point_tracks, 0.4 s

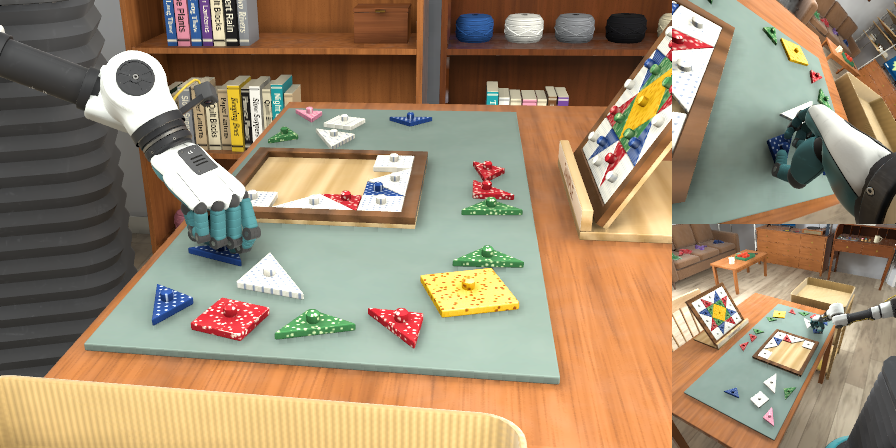R -139 35 949, 2 92 39, 83 20 -53, 10, tips 17 29 106, 17 65 108, 6 43 74, -10 40 66, -21 39 59. Base. Camera 414, -3 -92 -39
0: (212.9, 157.9, 0.903)
1: (212.1, 248.9, 0.957)
2: (230.6, 254.3, 0.942)
3: (0.017, 0.029, 0.106)
4: (0.017, 0.065, 0.108)
5: (0.006, 0.043, 0.074)
6: (-0.010, 0.040, 0.066)
7: (-0.021, 0.039, 0.059)
base: (0.000, 0.000, 0.000)

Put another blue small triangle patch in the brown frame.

0: (212.5, 158.7, 0.902)
1: (213.9, 250.4, 0.955)
2: (228.0, 254.5, 0.943)
3: (0.017, 0.034, 0.106)
4: (0.018, 0.060, 0.108)
5: (0.006, 0.044, 0.074)
6: (-0.010, 0.041, 0.066)
